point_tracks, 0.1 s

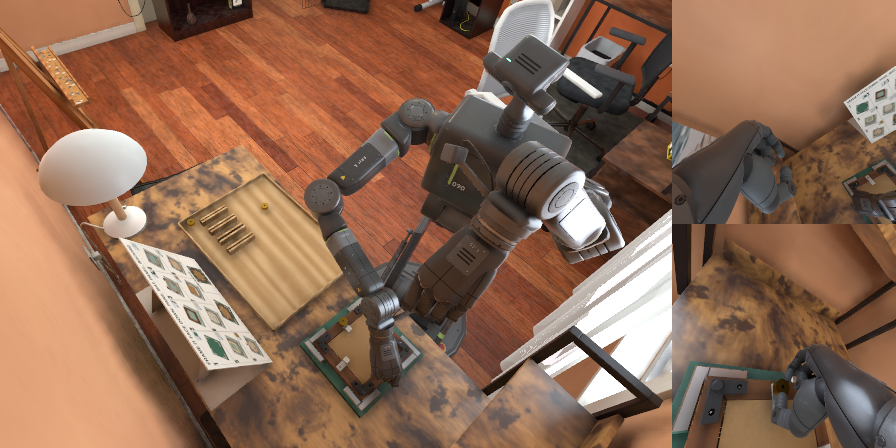R 131 388 1082, -8 58 81, 26 80 -54, 10, tips 17 29 107, 18 63 108, 7 45 66, -10 42 59, -22 40 53. L 130 106 586, -8 59 80, 75 -50 44, 6, tips 17 -32 106, 18 -62 108, 6 -43 74, -10 -41 66, -22 -39 59. Base. Camera 1145, 8 -59 -81
0: (393.3, 354.7, 0.985)
1: (382.6, 363.5, 1.090)
2: (386.3, 374.7, 1.074)
3: (0.017, 0.029, 0.107)
4: (0.018, 0.063, 0.108)
5: (0.007, 0.045, 0.066)
6: (-0.010, 0.042, 0.059)
7: (-0.022, 0.040, 0.053)
10: (451.1, 252.8, 0.490)
11: (430.8, 291.7, 0.592)
12: (419.2, 302.0, 0.581)
13: (0.017, -0.032, 0.106)
14: (0.018, -0.062, 0.108)
15: (0.006, -0.043, 0.074)
16: (-0.010, -0.041, 0.066)
17: (-0.022, -0.039, 0.059)
base: (0.000, 0.000, 0.000)

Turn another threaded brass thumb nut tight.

0: (393.5, 354.3, 0.988)
1: (385.0, 365.3, 1.090)
2: (384.5, 372.9, 1.078)
3: (0.018, 0.037, 0.104)
4: (0.019, 0.055, 0.105)
7: (-0.021, 0.040, 0.054)
10: (451.2, 253.0, 0.490)
11: (431.0, 291.9, 0.592)
12: (419.4, 302.2, 0.581)
13: (0.017, -0.032, 0.107)
14: (0.017, -0.062, 0.108)
17: (-0.021, -0.039, 0.059)
